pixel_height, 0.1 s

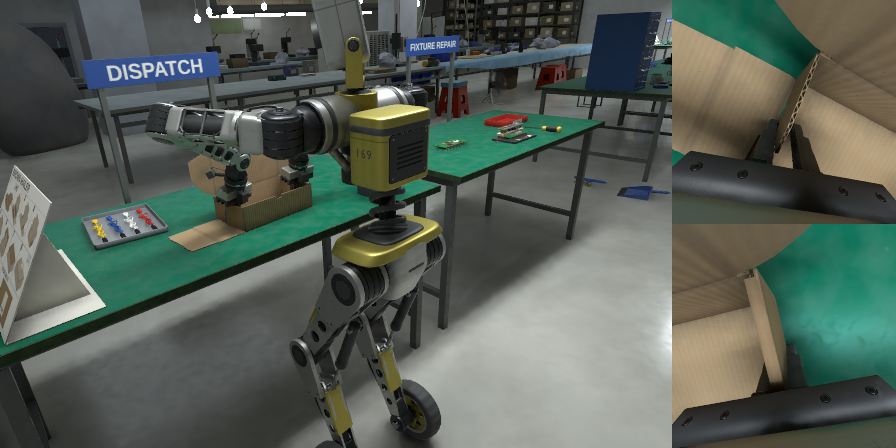R -169 533 1486, -18 97 17, 70 0 71, 9. L -355 534 1304, -24 96 13, 51 1 86, 20. Base. Camera 552, -2 40 92, 100 4 0

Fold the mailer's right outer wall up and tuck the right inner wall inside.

R294198008501500502491 L229207056502500500501 B500500500
